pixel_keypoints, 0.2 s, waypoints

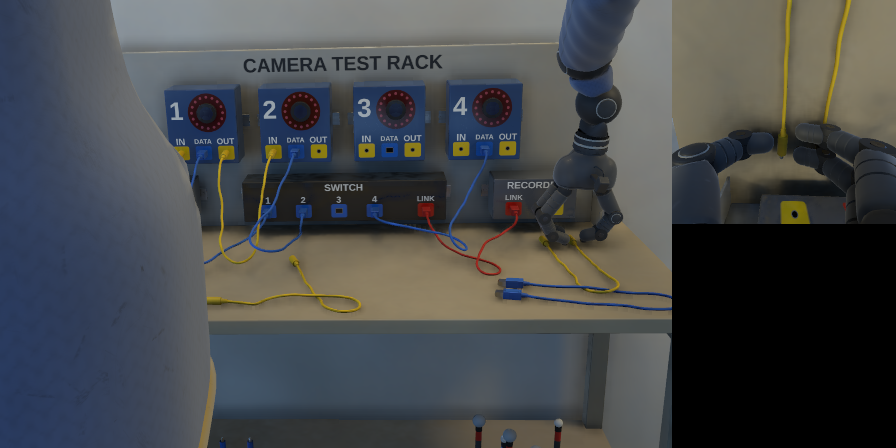R 443 29 1469, -4 91 42, -100 -3 -4, 23, tips 0 -23 158, 15 22 160, -15 22 160. Camera 1294, -3 -95 -30

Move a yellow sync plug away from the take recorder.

R745437501i500500500m500500500
